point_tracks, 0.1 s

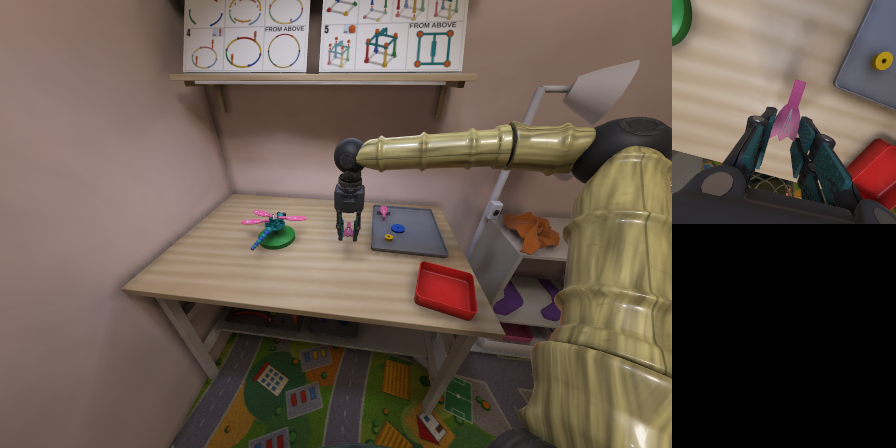R 38 23 688, 0 84 55, 99 6 -9, 30. Base. Head -19 33. Camera 532, 0 -84 -55
0: (348.6, 195.3, 0.622)
1: (339.1, 230.1, 0.690)
2: (355.4, 231.1, 0.686)
base: (0.000, 0.000, 0.000)
head: (-0.331, 0.580)

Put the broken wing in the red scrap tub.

0: (366.1, 200.6, 0.608)
1: (360.1, 235.6, 0.676)
2: (366.5, 237.1, 0.670)
head: (-0.328, 0.580)
